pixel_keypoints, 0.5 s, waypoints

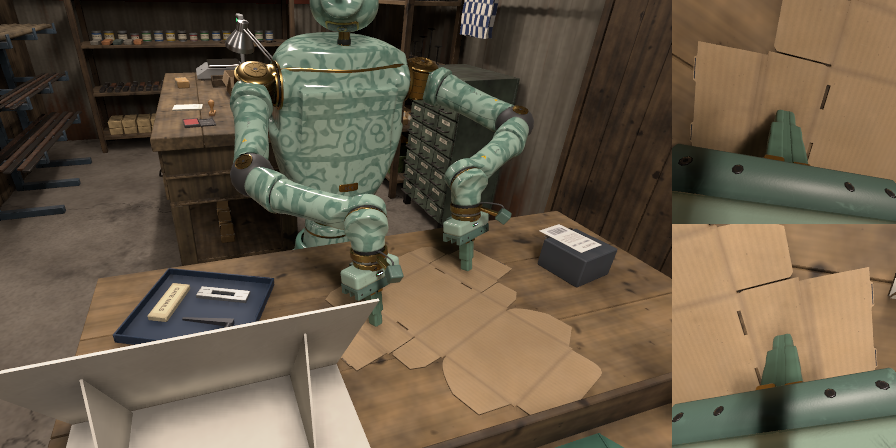R 77 185 825, 12 93 34, -77 30 -56, 0. L 310 97 997, 11 94 33, -78 29 -56, 0. Base. Camera 583, 2 -88 -48

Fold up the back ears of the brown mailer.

R532566508542644506534650506 L628496505625569503631564507 B500500500
